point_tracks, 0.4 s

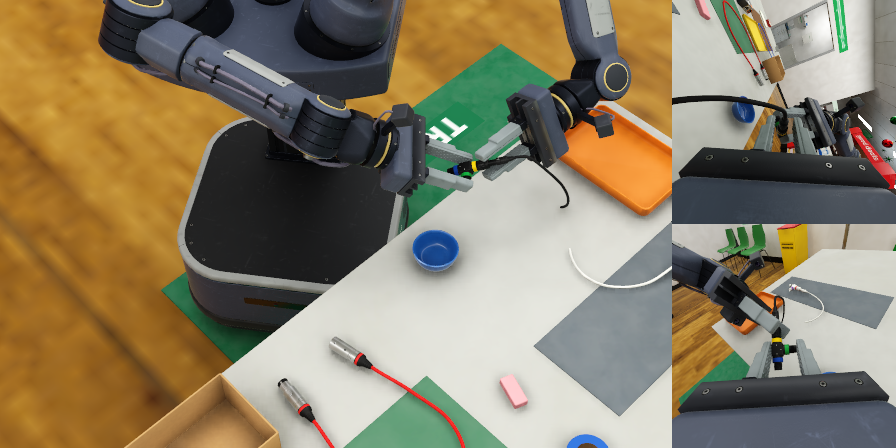R 181 -75 1513, 90 25 35, -4 86 -51, 35. L 219 -87 1509, -78 58 -25, -38 -75 -54, 25. Camera 1284, -4 -61 -79
0: (387.3, 147.0, 1.471)
1: (461.2, 154.5, 1.527)
2: (461.8, 186.4, 1.499)
10: (549.1, 115.5, 1.539)
11: (483.2, 149.4, 1.497)
12: (492.9, 174.0, 1.521)

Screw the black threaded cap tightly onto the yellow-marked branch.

0: (386.9, 146.8, 1.471)
1: (460.9, 158.8, 1.523)
2: (461.4, 181.4, 1.503)
10: (536.5, 92.0, 1.492)
11: (482.8, 159.4, 1.489)
12: (491.8, 164.9, 1.530)
